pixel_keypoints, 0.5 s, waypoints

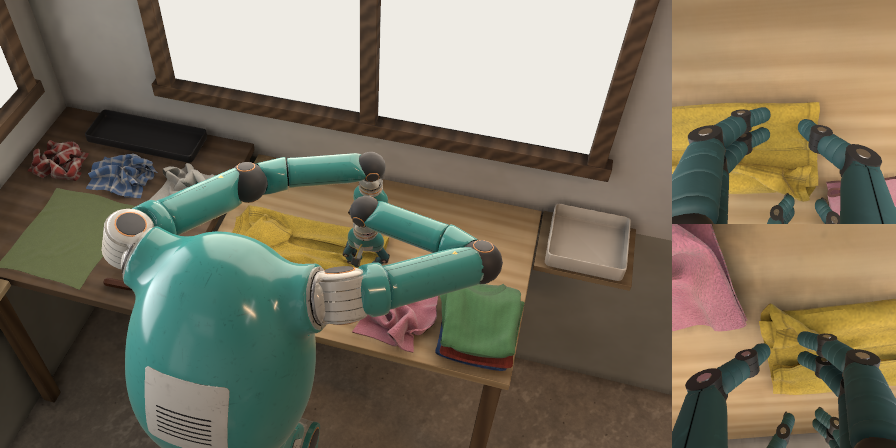R 77 96 2026, 4 53 85, -95 -24 19, 27, tips 0 -23 145, 12 22 147, -12 22 147. L 93 -5 2101, 4 57 82, 92 30 -25, 28, tips 0 23 146, 12 -22 147, -12 -22 147. Base. Camera 2407, -2 -66 -75

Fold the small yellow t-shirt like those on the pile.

R528526509536564509521559508t500500500i500500500m500499500 L540472510550516510529509509t500499500i500500500m500501500 B500500500
